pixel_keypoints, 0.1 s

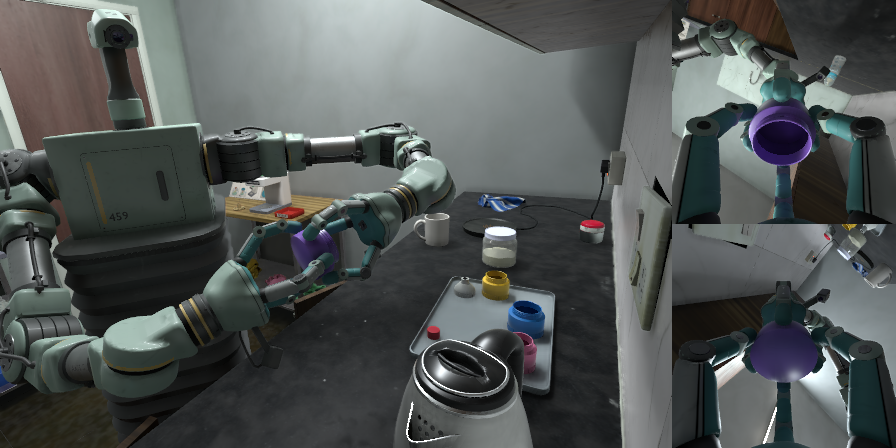R -39 44 521, 79 -45 41, -51 -12 85, 69, tips 0 -43 146, 37 21 147, -37 21 147. L -30 42 524, -79 45 -41, 54 83 -14, 66, tips 0 39 146, 37 -21 146, -35 -21 146. Base. Camera 469, -8 -95 -31

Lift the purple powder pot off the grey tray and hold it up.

R397612500484552514461537488t500499500i497498500m504498500 L542486503498580504464502501t500503500i501499500m499499500 B500500500
